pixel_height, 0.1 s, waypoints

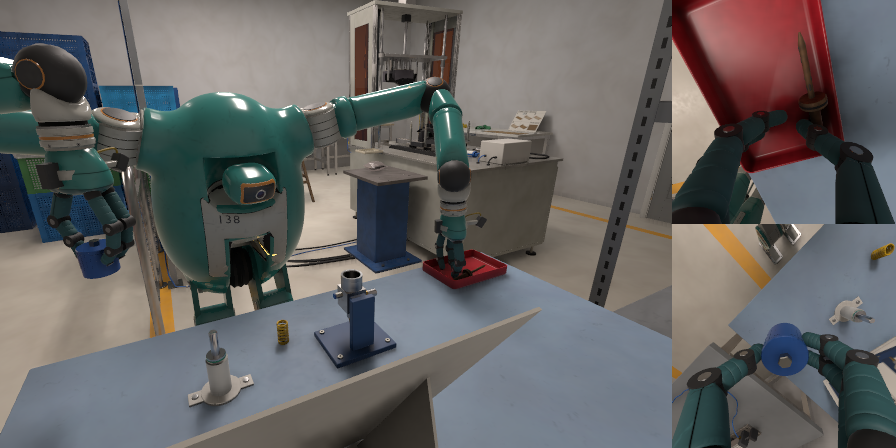R -352 202 477, 0 100 0, 97 0 -22, 39, tips 0 -29 145, 12 27 146, -12 28 147. L 281 402 800, 7 100 1, 10 0 -100, 22, tips 0 22 146, 12 -5 145, -12 -29 146. Base. Camera 424, 0 33 94, 100 1 0

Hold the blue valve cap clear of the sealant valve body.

R096248222500500500486t500523492i500483495m500483495 L452268026500500499499t500501500m500500500 B500500500
